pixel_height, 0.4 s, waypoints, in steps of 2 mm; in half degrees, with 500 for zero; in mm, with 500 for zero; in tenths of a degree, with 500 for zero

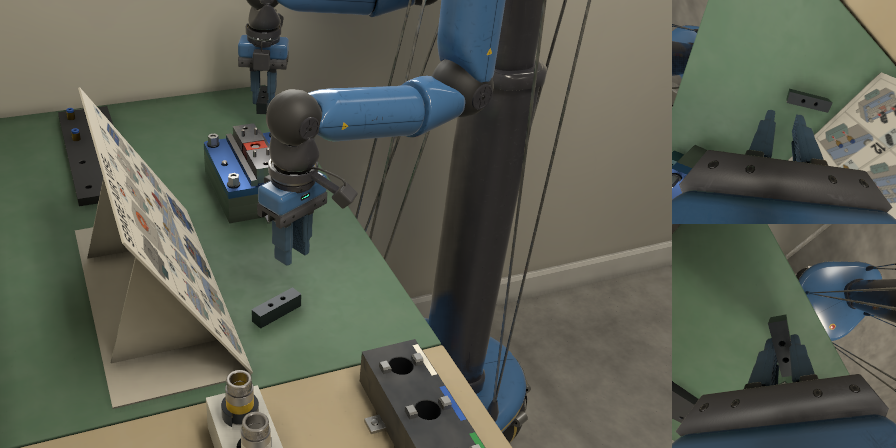R -116 779 1545, 0 100 0, 100 0 -4, 21. L -35 760 1006, 0 100 0, -69 0 -73, 27. Base. Camera 1711, 2 58 82, 100 -4 0

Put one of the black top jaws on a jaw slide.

R258086495499549500489 L291248476 B500500500
